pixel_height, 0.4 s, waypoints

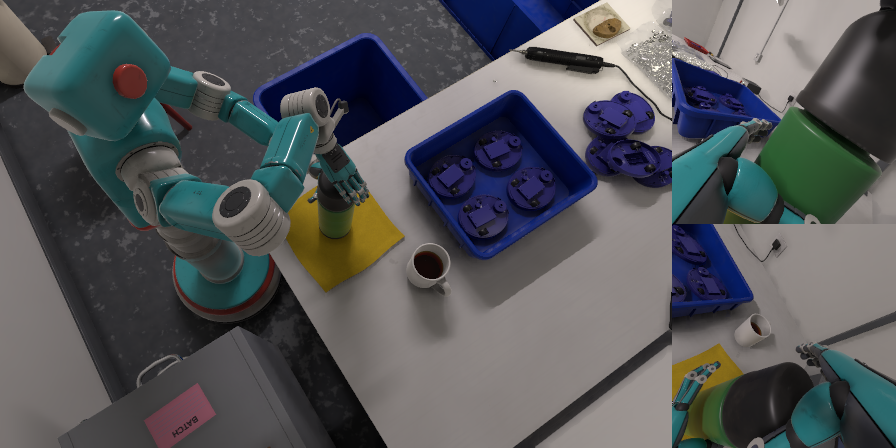R 15 769 342, 0 100 1, 67 0 -74, 63, tips 12 -25 69, 14 87 70, 3 88 71, -8 88 68, -20 82 56. L 8 870 338, 22 7 -97, -98 0 -22, 63, tips 11 25 70, 14 -88 70, 3 -88 71, -9 -88 68, -21 -83 54. Camera 1021, 0 95 31, 100 0 0

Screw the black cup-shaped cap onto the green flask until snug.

R337172288t499500500i501500500m499500500r500500500l500501498 L333177157t500500500i500500500m500500500r500500500l500500500
